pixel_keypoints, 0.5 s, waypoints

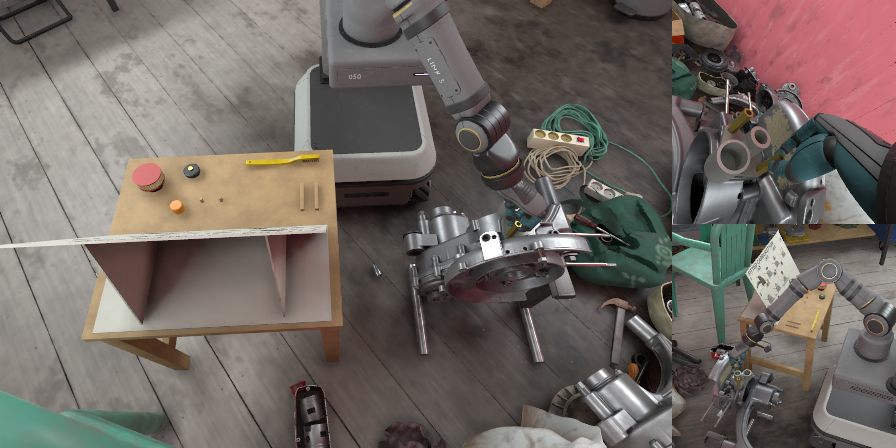R 332 1 701, 11 56 82, 74 51 -44, 0, tips 13 30 105, 13 48 106, 6 38 52. Base. Camera 1099, -1 -48 -88

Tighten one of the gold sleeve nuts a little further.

R701434501676496498682503500t510528486i505474487m500500500 B500500500
